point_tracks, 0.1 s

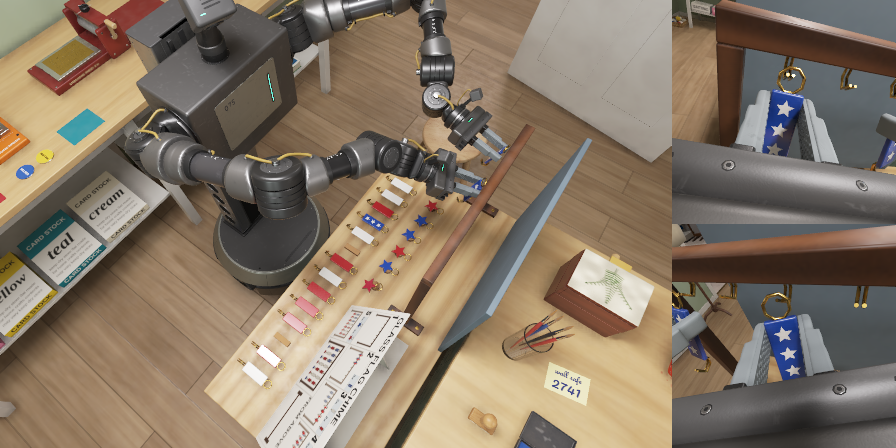R 338 -88 956, 94 30 17, -21 88 -43, 27. L 410 -180 1001, 73 67 -17, -68 66 -32, 27. Base. Camera 1143, -2 -44 -90
0: (431.2, 169.8, 0.936)
1: (476.6, 178.0, 0.966)
2: (475.6, 194.5, 0.946)
10: (461.3, 121.2, 1.021)
11: (493.4, 156.7, 0.993)
12: (503.7, 145.4, 1.008)
base: (0.000, 0.000, 0.000)

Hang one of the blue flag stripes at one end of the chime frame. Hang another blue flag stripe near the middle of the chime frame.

0: (434.6, 178.6, 0.955)
1: (482.4, 184.9, 0.970)
2: (481.4, 199.2, 0.952)
10: (464.8, 130.6, 1.037)
11: (499.6, 162.3, 0.998)
12: (508.4, 152.5, 1.011)
